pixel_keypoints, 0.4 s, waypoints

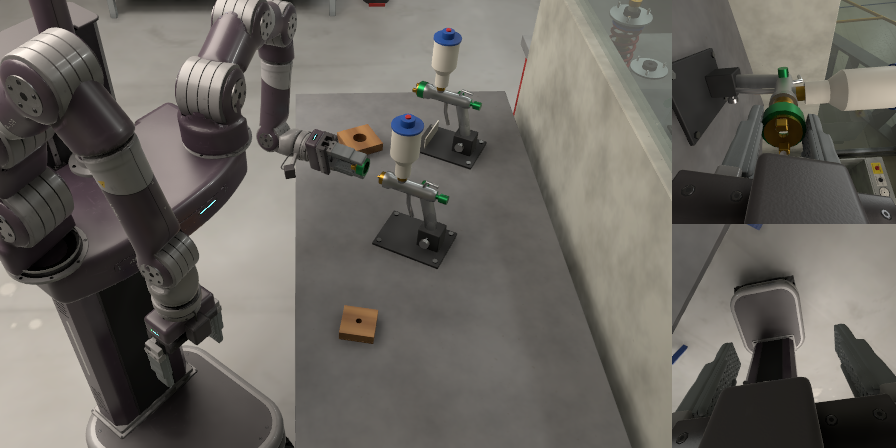R -227 203 1115, -1 71 71, -62 55 -56, 94. L 54 -129 1581, 89 34 -32, -11 -51 -85, 40. Base. Camera 1179, 1 -71 -71

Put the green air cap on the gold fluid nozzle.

R344621500381658500327729500 L484398490531412492533433488 B500500500
